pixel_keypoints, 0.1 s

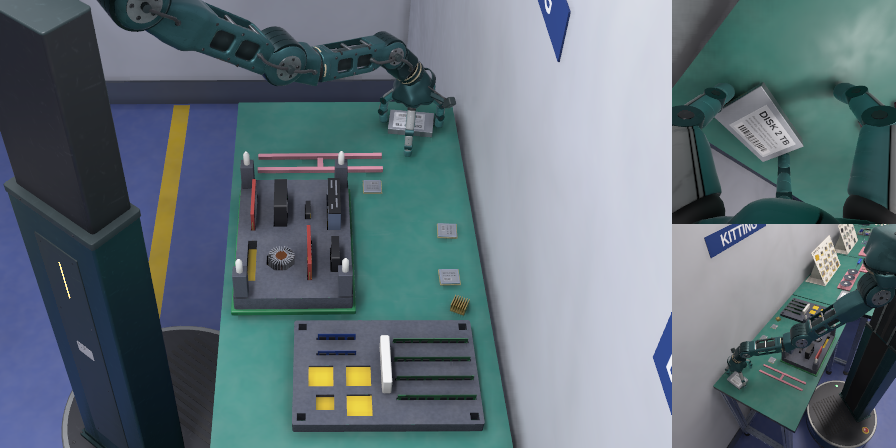R 167 -212 2090, -1 70 71, -92 27 -28, 126, tips 0 -71 153, 62 36 153, -62 36 152. Base. Camera 1351, 1 -70 -71

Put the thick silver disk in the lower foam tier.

R576294500601346499544369500t500503499i499499499m503498500 B500500500
